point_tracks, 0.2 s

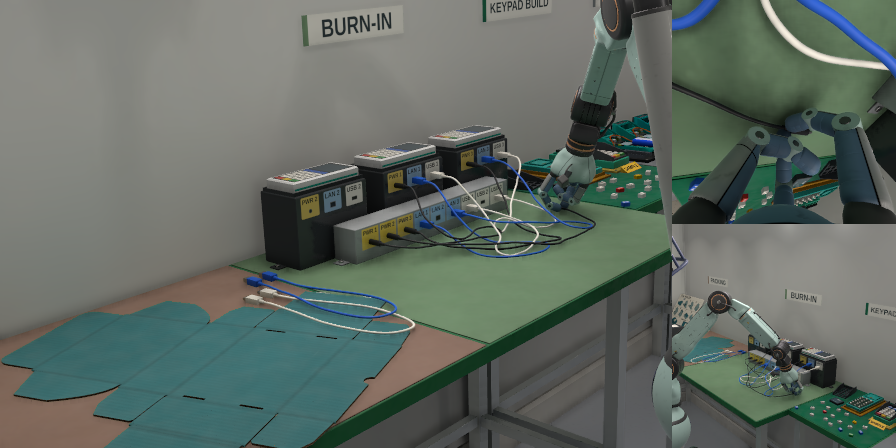R 490 -28 1968, -12 84 53, -51 -51 69, 17, tips 0 27 99, 9 5 132, -10 5 132. Base. Camera 1338, -6 -96 -27
0: (574.6, 161.8, 1.904)
1: (566.1, 214.2, 1.956)
2: (554.6, 205.8, 1.981)
3: (0.000, 0.027, 0.099)
4: (0.009, 0.005, 0.132)
5: (-0.010, 0.005, 0.132)
base: (0.000, 0.000, 0.000)

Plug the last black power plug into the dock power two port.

0: (574.6, 161.9, 1.904)
1: (563.5, 212.4, 1.961)
2: (557.1, 207.8, 1.975)
4: (0.001, 0.001, 0.125)
5: (-0.002, 0.001, 0.125)
